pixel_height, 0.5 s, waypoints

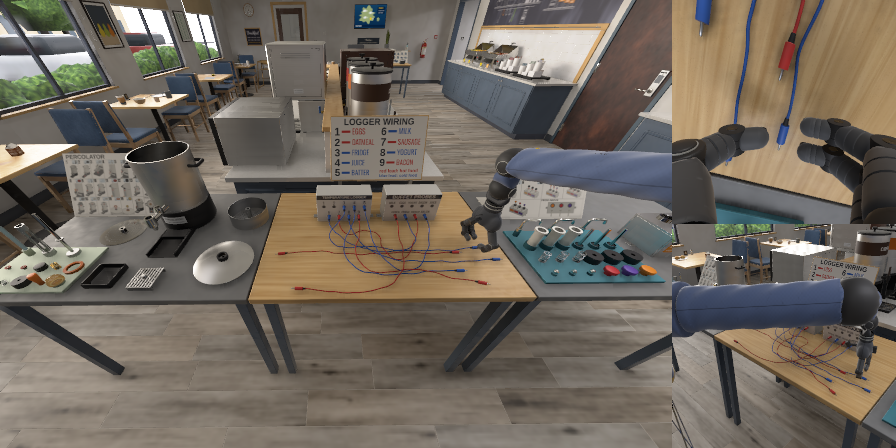R 565 677 685, 3 100 2, -26 -1 97, 31, tips 0 -28 159, 15 26 160, -15 26 160. Base. Camera 712, 0 64 77, 100 1 0

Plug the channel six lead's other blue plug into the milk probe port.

R472245016500518500493t500505498i500497499m500497499 B500500500
